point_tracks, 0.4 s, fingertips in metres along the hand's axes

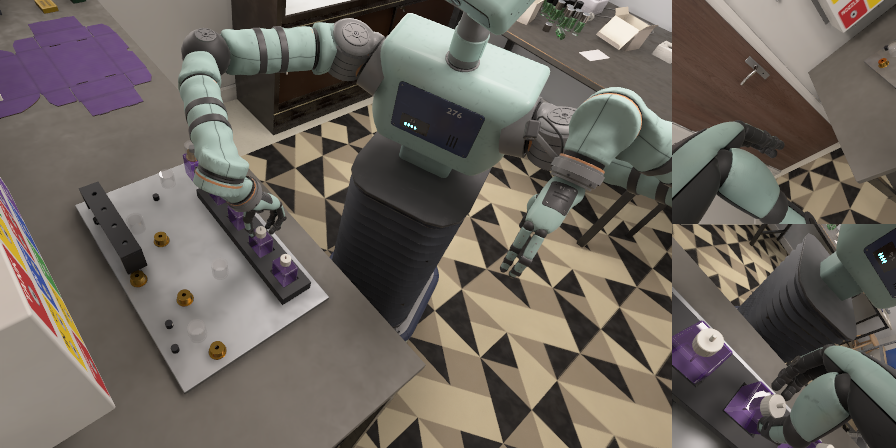R -150 12 861, -19 74 65, 78 -28 56, 27, tips 13 19 104, 21 59 105, 5 59 105. L 270 32 635, -14 62 77, 49 -63 60, 81, tips 13 10 103, 18 -89 104, 3 -90 105. Base. Camera 784, 14 -62 -77
0: (265.8, 181.2, 0.784)
1: (250.2, 232.2, 0.848)
2: (270.7, 225.5, 0.875)
3 thumb: (0.013, 0.019, 0.104)
4 index: (0.021, 0.059, 0.105)
5 middle: (0.005, 0.059, 0.105)
10: (560.2, 189.2, 0.543)
11: (523.7, 222.8, 0.665)
12: (507.7, 267.6, 0.605)
13 thumb: (0.013, 0.010, 0.103)
14 index: (0.018, -0.089, 0.104)
15 middle: (0.003, -0.090, 0.105)
base: (0.000, 0.000, 0.000)

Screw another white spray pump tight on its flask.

0: (265.9, 181.4, 0.784)
1: (252.9, 231.4, 0.852)
2: (268.1, 226.4, 0.871)
3 thumb: (0.013, 0.024, 0.104)
4 index: (0.020, 0.051, 0.105)
5 middle: (0.006, 0.051, 0.105)
10: (560.2, 189.6, 0.543)
11: (523.7, 223.1, 0.665)
12: (507.8, 267.9, 0.605)
